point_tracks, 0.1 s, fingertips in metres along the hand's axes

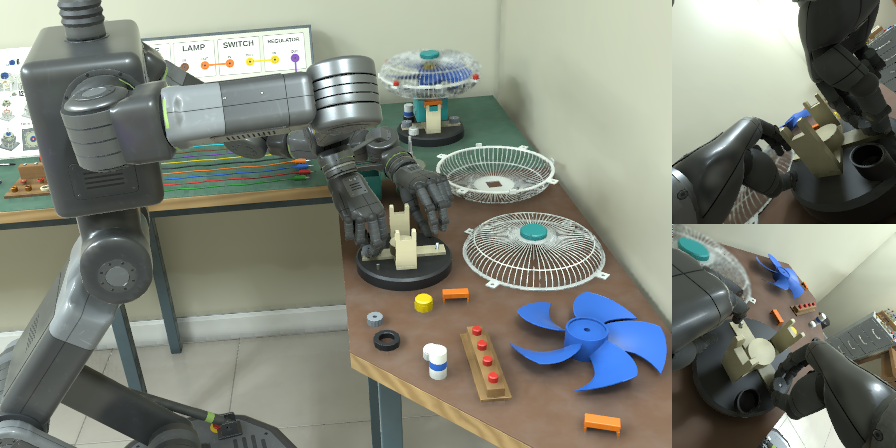R 60 41 1283, 7 88 47, 49 38 -79, 16, tips 16 29 124, 24 61 126, 6 60 125, -9 41 61, -21 40 55. L 179 8 1315, 33 93 -14, -30 24 92, 29, tips 15 -25 124, 24 -69 125, 6 -69 126, -10 -40 66, -21 -39 60. Camera 688, -7 -88 -47
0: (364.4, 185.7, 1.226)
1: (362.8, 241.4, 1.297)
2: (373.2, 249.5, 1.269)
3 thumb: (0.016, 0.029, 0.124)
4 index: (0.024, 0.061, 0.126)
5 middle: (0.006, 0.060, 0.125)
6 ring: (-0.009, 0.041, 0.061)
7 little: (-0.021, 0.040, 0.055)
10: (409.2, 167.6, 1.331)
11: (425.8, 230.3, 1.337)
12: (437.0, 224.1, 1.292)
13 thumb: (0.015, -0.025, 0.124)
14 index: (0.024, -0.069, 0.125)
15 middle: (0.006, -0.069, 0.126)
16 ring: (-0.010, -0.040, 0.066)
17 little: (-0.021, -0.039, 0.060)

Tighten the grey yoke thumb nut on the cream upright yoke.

0: (364.6, 185.5, 1.227)
1: (365.5, 242.8, 1.292)
2: (370.8, 247.6, 1.275)
3 thumb: (0.018, 0.054, 0.115)
4 index: (0.021, 0.045, 0.120)
5 middle: (0.006, 0.049, 0.120)
6 ring: (-0.010, 0.041, 0.059)
7 little: (-0.021, 0.039, 0.053)
10: (409.0, 171.2, 1.335)
11: (423.6, 234.6, 1.350)
12: (438.7, 226.6, 1.289)
13 thumb: (0.013, -0.008, 0.125)
14 index: (0.024, -0.069, 0.126)
16 ring: (-0.010, -0.040, 0.065)
